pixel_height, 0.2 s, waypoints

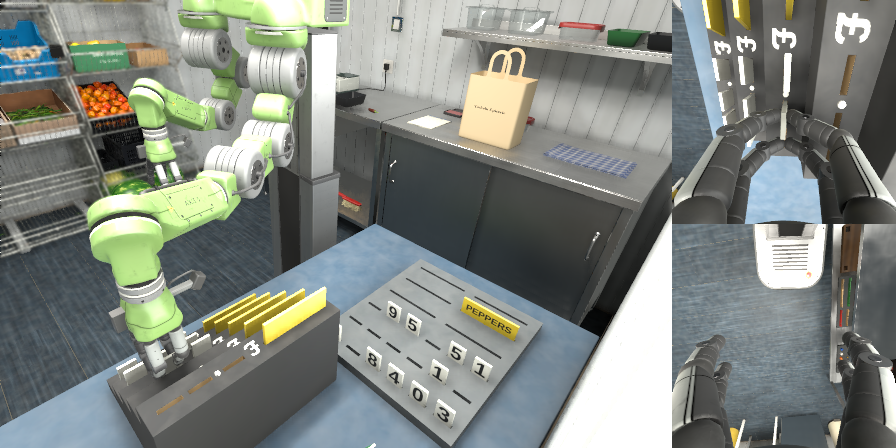R -464 515 1014, 0 100 0, 63 0 -78, 126, tips 18 -74 147, 18 74 147, -18 74 147, -18 -74 147. L -258 528 429, -1 100 2, 71 2 -70, 3, tips 18 9 147, 18 -10 148, -18 -6 146, -18 8 146. Base. Camera 678, 2 52 85, 100 -4 0

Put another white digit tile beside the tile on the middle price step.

R166187162 L163359149500500500504t500502500i500498500m500498500r500502500 B500500500
